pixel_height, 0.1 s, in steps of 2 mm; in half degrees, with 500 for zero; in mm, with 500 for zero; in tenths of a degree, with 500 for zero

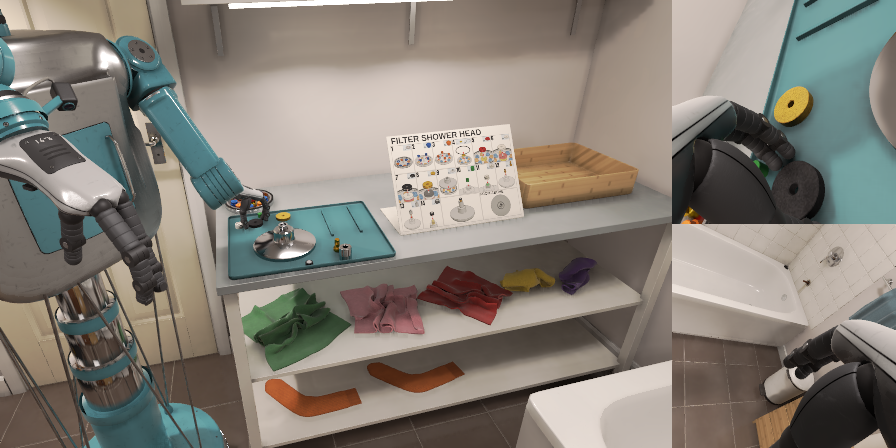R -228 236 363, 0 100 0, 88 0 -48, 96, tips 15 -12 123, 21 106 124, 4 106 125. L -275 646 1252, 1 100 0, -65 1 -76, 58, tips 15 -10 125, 24 -83 126, 7 -83 125. Base. Camera 1465, -1 47 88, 100 3 0

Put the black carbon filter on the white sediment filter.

R109267614 L254220409500500500495t500496500i500504500m499505500 B500500500
